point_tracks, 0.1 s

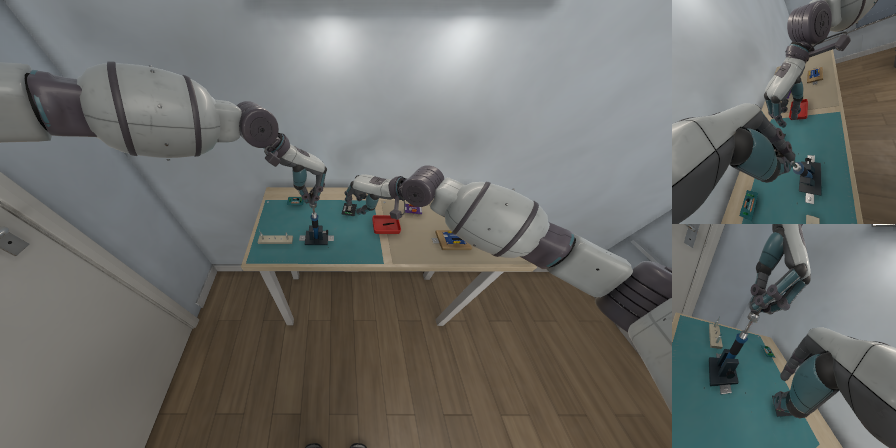R 65 -62 763, -26 45 85, -72 -68 14, 11, tips 21 36 153, 23 80 155, 9 54 93. L -79 -80 677, -5 73 68, -86 31 -40, 0, tips 20 -53 152, 35 -64 155, 9 -62 153. Base. Head 0 49. Camera 1443, 0 -66 -75
0: (367.9, 183.5, 0.661)
1: (357.6, 207.8, 0.761)
2: (350.9, 201.7, 0.765)
3: (0.021, 0.036, 0.153)
4: (0.023, 0.080, 0.155)
5: (0.009, 0.054, 0.093)
10: (307.6, 160.0, 0.595)
11: (305.7, 197.5, 0.673)
12: (311.8, 195.7, 0.681)
13: (0.020, -0.053, 0.152)
14: (0.035, -0.064, 0.155)
15: (0.009, -0.062, 0.153)
base: (0.000, 0.000, 0.000)
head: (-0.001, 0.850)

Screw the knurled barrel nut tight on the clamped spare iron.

0: (367.9, 183.6, 0.661)
1: (357.6, 207.9, 0.761)
2: (350.8, 201.8, 0.765)
5: (0.009, 0.054, 0.092)
10: (308.0, 164.2, 0.605)
11: (306.2, 200.6, 0.682)
12: (312.1, 198.9, 0.690)
13: (0.023, -0.059, 0.150)
14: (0.032, -0.058, 0.152)
15: (0.009, -0.060, 0.152)
